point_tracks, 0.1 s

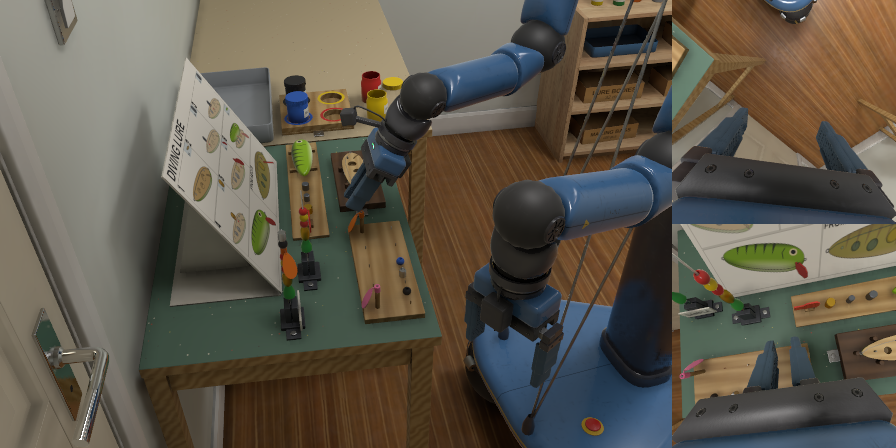R 33 -46 1209, -49 72 49, -10 -61 79, 20. L 221 164 879, 5 78 62, 65 45 -62, 94. Camera 814, -5 -79 -62
0: (389.0, 144.8, 1.150)
1: (355.0, 203.9, 1.193)
2: (352.3, 190.9, 1.225)
10: (516.5, 282.3, 0.805)
11: (542.8, 375.7, 0.844)
12: (472.0, 326.1, 0.914)

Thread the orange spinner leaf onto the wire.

0: (387.7, 145.4, 1.166)
1: (357.8, 204.8, 1.213)
2: (355.2, 191.8, 1.245)
10: (516.8, 282.4, 0.805)
11: (543.1, 375.8, 0.844)
12: (472.3, 326.2, 0.914)
